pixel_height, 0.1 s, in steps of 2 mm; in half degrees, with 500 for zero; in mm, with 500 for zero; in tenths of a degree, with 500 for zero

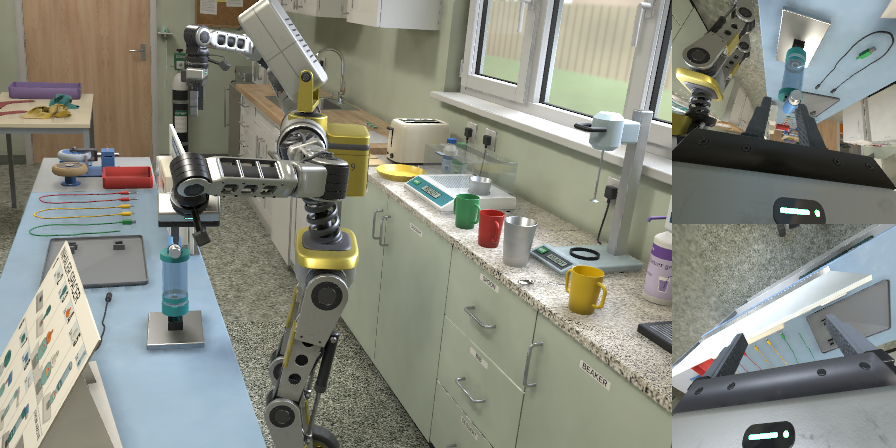R -389 345 2080, 0 100 0, 4 0 -100, 110. L -262 468 1304, -14 76 63, -98 0 -22, 36. Base. Camera 1595, 2 31 95, 100 -6 0

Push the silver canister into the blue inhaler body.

R196108625 L190232568500500500500 B500500500
